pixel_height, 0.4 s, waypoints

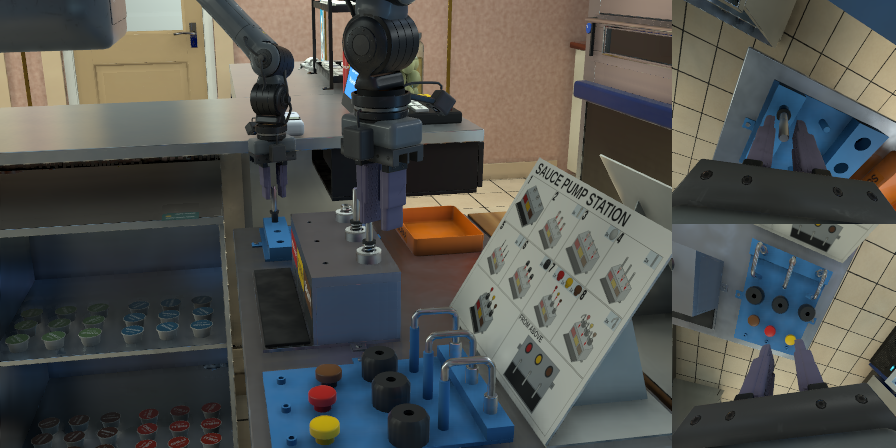R 50 287 922, 0 100 0, 63 0 -78, 29. L -146 467 1689, 0 100 0, 92 0 40, 26. Base. Camera 561, -1 31 95, 100 2 0

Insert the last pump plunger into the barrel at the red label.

R380215273500500499500 L273191094500500501481 B500500500
